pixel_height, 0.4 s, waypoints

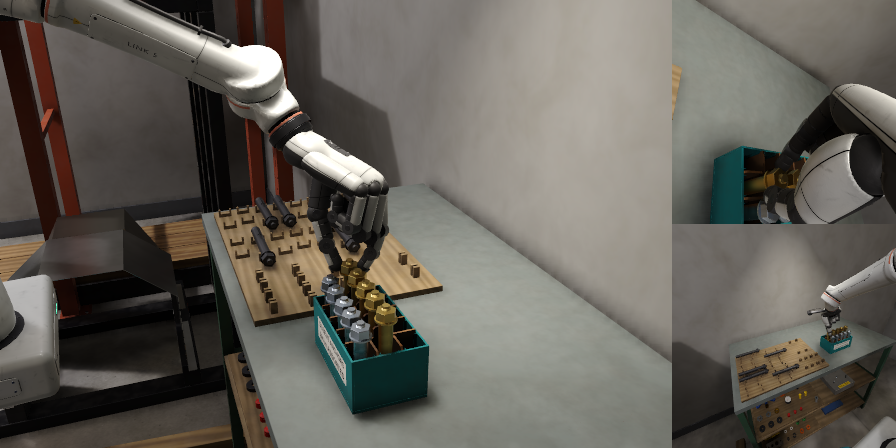R 10 410 817, -2 97 -23, 98 -3 -21, 9, tips 21 46 176, 22 87 178, 9 64 89, -14 61 79, -31 60 72. Base. Camera 553, -1 40 92, 100 3 0

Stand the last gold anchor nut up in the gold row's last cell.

R349260141500500500505t500496500i500504500m500500500r500500500l500500500 B500500500
